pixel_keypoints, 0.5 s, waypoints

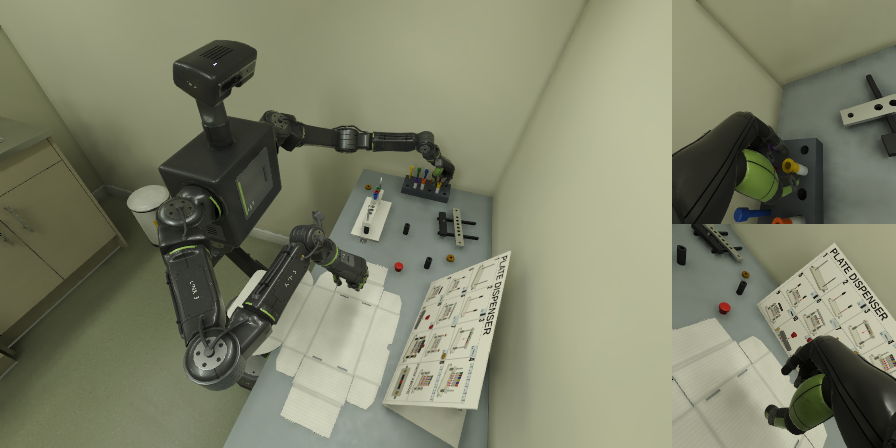R 39 158 855, -1 70 72, 100 0 2, 28, tips 15 17 124, 15 76 125, 6 43 74, -10 40 66, -21 39 59. L 434 -170 1307, -1 69 72, -98 12 -13, 12, tips 15 -28 124, 15 -66 125, 7 -43 74, -10 -40 66, -21 -39 59. Base. Camera 897, 1 -70 -72

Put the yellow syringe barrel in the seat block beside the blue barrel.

R515544500504585500524585500t500499500i500501500m500500499r500501499l500500499 L610403503600440503604438502t500492500i500508500m500500500r500500500l500500500 B500500500
